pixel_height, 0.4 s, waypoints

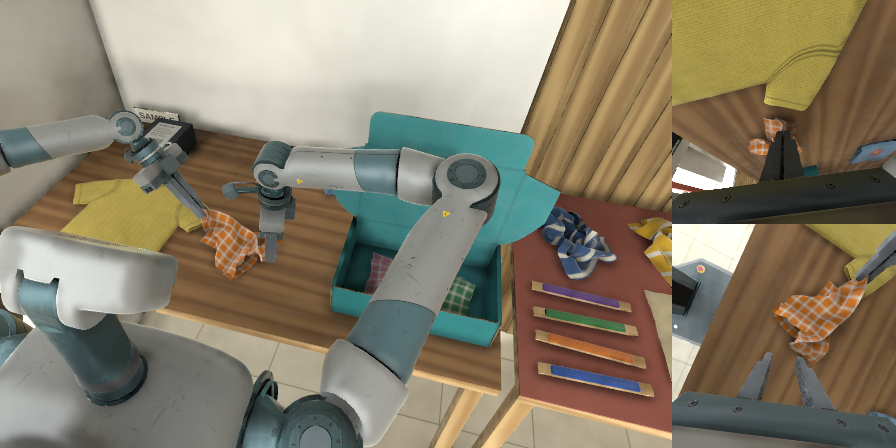R -122 760 687, -11 99 11, -4 -11 99, 44. L -308 772 811, 56 81 -19, 35 -2 94, 2. Base. Camera 840, 2 70 71, 100 -3 0

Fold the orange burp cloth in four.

R267245078496533501500 L201211068500500500498 B500500500
